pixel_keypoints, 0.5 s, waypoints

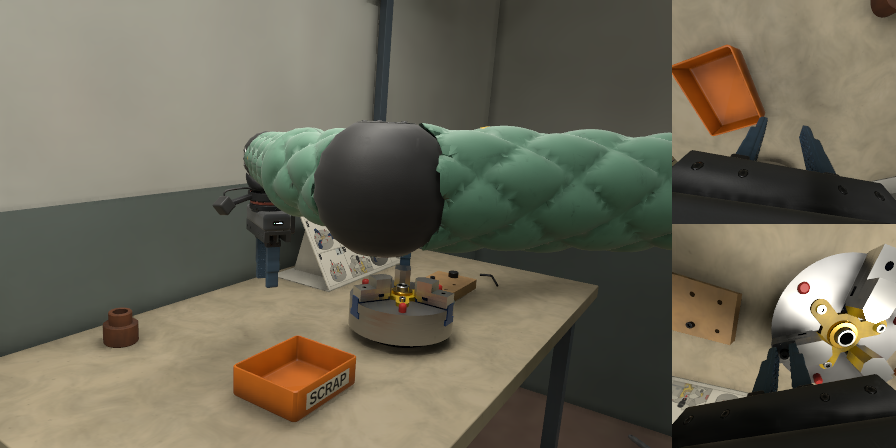R 148 86 1201, -5 98 21, -10 20 -97, 15. L -122 91 983, -4 98 21, -41 -21 89, 46. Base. Camera 451, 5 -98 -21

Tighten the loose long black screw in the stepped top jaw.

R571476504560554502574560505 L432476500425568500436584500 B500500500
